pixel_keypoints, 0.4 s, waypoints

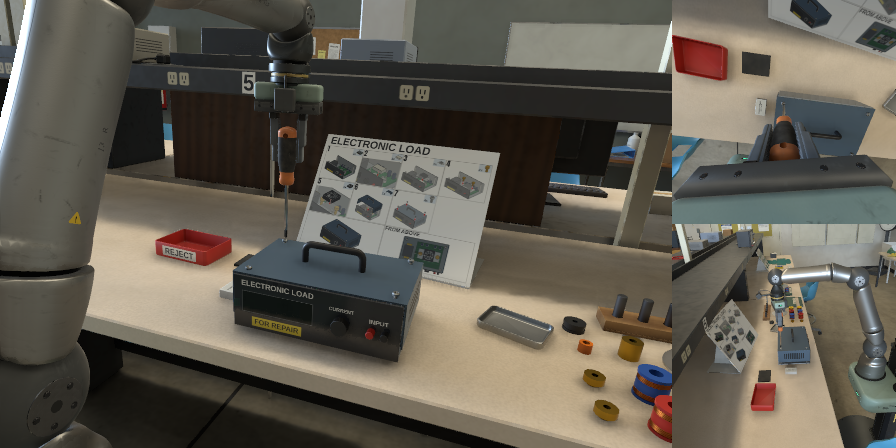R -85 -123 784, -5 95 30, 99 8 -8, 31. Base. Camera 388, 6 -95 -30

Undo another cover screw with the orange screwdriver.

R454289497447392516457398477 B500500500
